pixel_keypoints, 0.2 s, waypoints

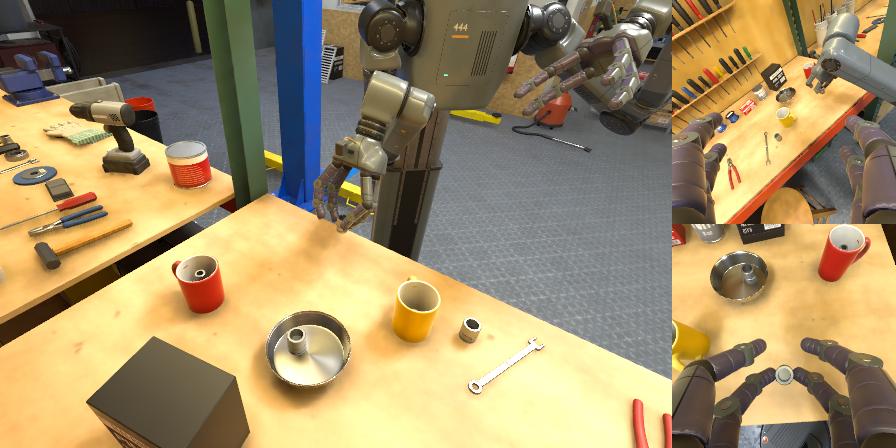R 7 -15 747, -33 92 21, -79 -39 47, 42, tips 22 -31 175, 22 31 176, -22 20 179, -22 -19 179. L 427 -239 643, -74 67 -8, -31 -23 92, 151, tips 22 88 176, 22 -88 176, -22 -88 176, -22 88 176. Camera 578, 4 -80 -60

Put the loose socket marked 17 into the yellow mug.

R534410440534503440505490430t500500500i500500500m500489497r500510497 L769248500
